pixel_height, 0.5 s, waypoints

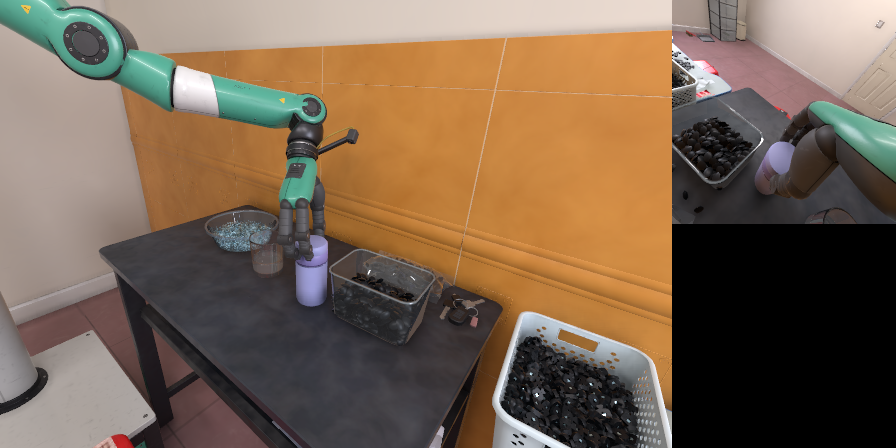R -39 294 577, 18 98 -5, -33 1 -94, 56, tips 22 18 153, 31 94 154, 5 94 154. Camera 428, 1 40 92, 100 -3 0

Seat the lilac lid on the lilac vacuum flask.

R308242133500500501503t500499500i500501500m500501500
